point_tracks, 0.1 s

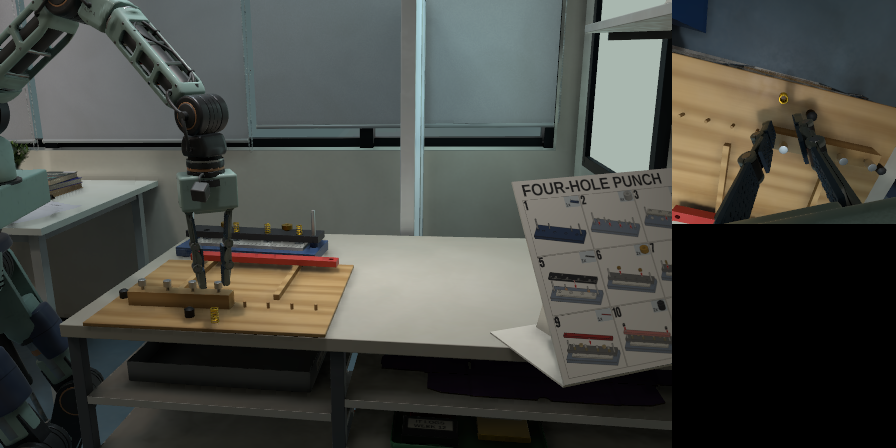R -218 89 1087, 2 97 26, -94 10 -32, 28. Base. Camera 439, -2 -97 -25
0: (207.7, 207.3, 1.056)
1: (226.1, 271.3, 1.094)
2: (198.6, 274.8, 1.079)
base: (0.000, 0.000, 0.000)

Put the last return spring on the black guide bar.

0: (206.0, 215.6, 1.035)
1: (224.5, 280.9, 1.073)
2: (196.5, 284.5, 1.056)
